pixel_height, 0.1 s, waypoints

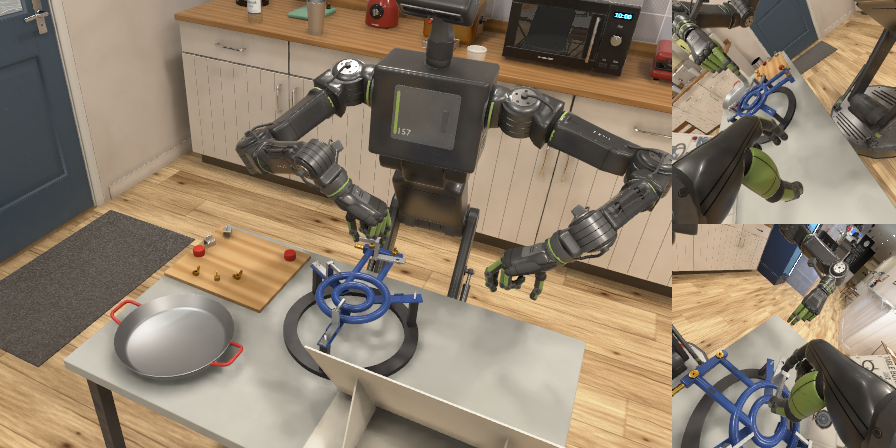R 98 734 1046, 9 99 6, 97 -7 -25, 26, tips 15 19 124, 15 74 125, 7 45 63, -10 43 56, -22 42 51. L 405 802 969, 1 100 4, 93 1 -36, 66, tips 15 -6 124, 23 -87 125, 6 -87 125, -10 -40 66, -22 -39 60. Base. Camera 967, 2 56 83, 100 -3 0

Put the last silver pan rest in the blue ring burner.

R378245223500483499485t501515497i502486497m500499501r500500501l501500501 L513288165500499500501t499501500i500500500m500499500r500500500l501500500 B500500500
